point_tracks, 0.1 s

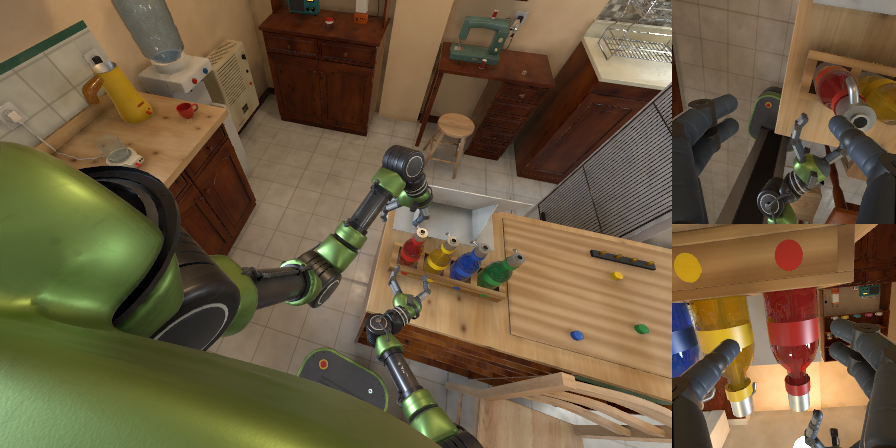R 259 178 899, 30 -69 66, -95 -26 15, 80, tips 0 -49 146, 12 48 147, -12 48 147. L 201 -16 805, -12 50 86, 97 23 0, 80, tips 0 49 146, 12 -48 147, -12 -48 147. Base. Camera 965, 0 -53 -85
0: (405.7, 305.5, 0.819)
1: (424.1, 278.5, 0.891)
2: (395.5, 270.1, 0.906)
3: (0.000, -0.049, 0.146)
4: (0.012, 0.048, 0.147)
5: (-0.012, 0.048, 0.147)
10: (414.5, 194.8, 0.702)
11: (415.4, 221.5, 0.805)
12: (384.1, 214.0, 0.805)
13: (0.000, 0.049, 0.146)
14: (0.012, -0.048, 0.147)
15: (-0.012, -0.048, 0.147)
base: (0.000, 0.000, 0.000)

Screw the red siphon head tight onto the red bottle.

0: (404.9, 305.5, 0.822)
1: (423.2, 278.4, 0.894)
2: (394.5, 270.4, 0.909)
3: (0.000, -0.048, 0.146)
4: (0.012, 0.049, 0.147)
5: (-0.012, 0.049, 0.147)
10: (414.6, 194.8, 0.702)
11: (415.5, 221.5, 0.805)
12: (384.1, 214.0, 0.805)
